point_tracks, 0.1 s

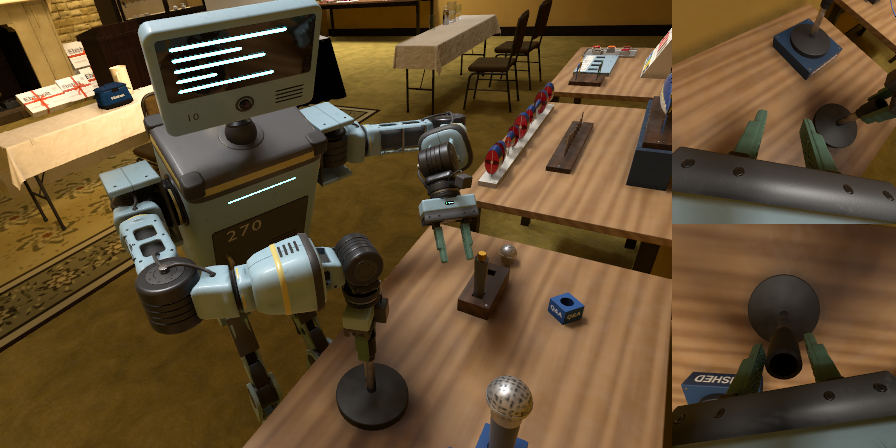R 61 235 846, 11 84 53, 29 -53 79, 48. L 248 65 886, 13 97 -23, -99 13 -1, 41. Base. Camera 1600, -11 -84 -53
0: (361.4, 296.6, 0.783)
1: (362.0, 356.1, 0.819)
2: (370.1, 329.8, 0.873)
10: (444.8, 198.9, 0.914)
11: (440.8, 256.4, 0.886)
12: (470.2, 252.6, 0.886)
base: (0.000, 0.000, 0.000)

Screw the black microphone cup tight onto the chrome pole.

0: (361.3, 296.9, 0.783)
1: (366.7, 352.6, 0.825)
2: (365.6, 333.3, 0.867)
10: (444.8, 199.1, 0.914)
11: (440.8, 256.5, 0.886)
12: (470.2, 252.7, 0.886)
